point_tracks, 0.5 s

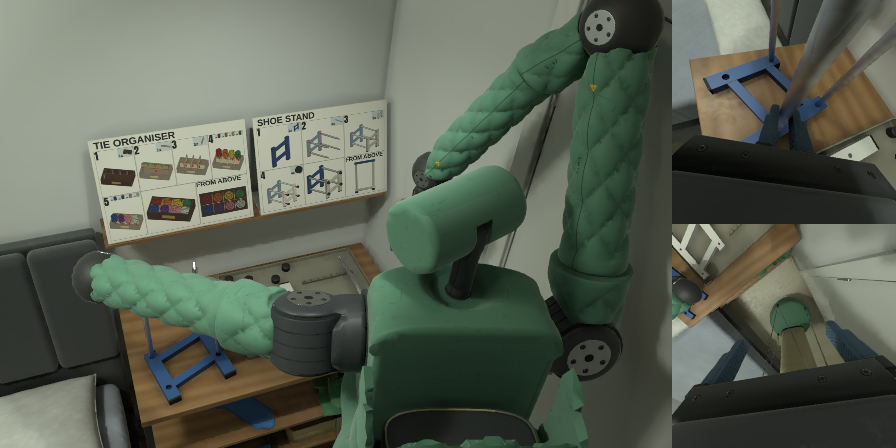R 192 50 1526, -6 77 64, 100 3 7, 110. L -337 304 1876, -80 39 46, 14 -62 77, 15. Base. Camera 1579, 7 -77 -64
0: (425.5, 203.7, 1.450)
1: (389.9, 243.6, 1.521)
2: (445.2, 245.0, 1.530)
10: (248.0, 315.3, 1.821)
11: (218.9, 324.6, 1.890)
12: (215.5, 333.7, 1.863)
base: (0.000, 0.000, 0.000)

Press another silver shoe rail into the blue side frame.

0: (425.7, 203.6, 1.450)
1: (390.1, 243.5, 1.522)
2: (445.3, 244.9, 1.531)
10: (247.9, 317.4, 1.825)
11: (218.0, 328.3, 1.888)
12: (216.0, 333.5, 1.873)
